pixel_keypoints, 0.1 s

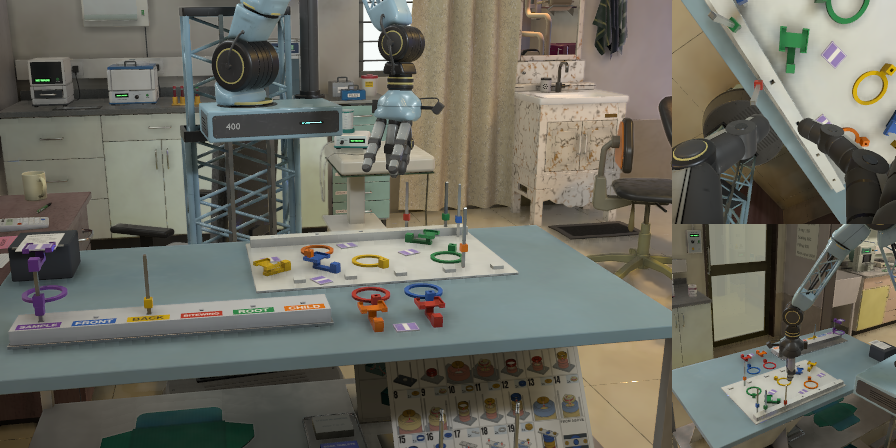R 143 -133 1760, -1 98 20, -39 18 -90, 28, tips 0 -27 175, 30 124 157, 0 25 178, -30 124 157. Base. Camera 524, -1 -96 -27

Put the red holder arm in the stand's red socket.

R570339514571414516565419512t500499500i500501500m500500500r500501500
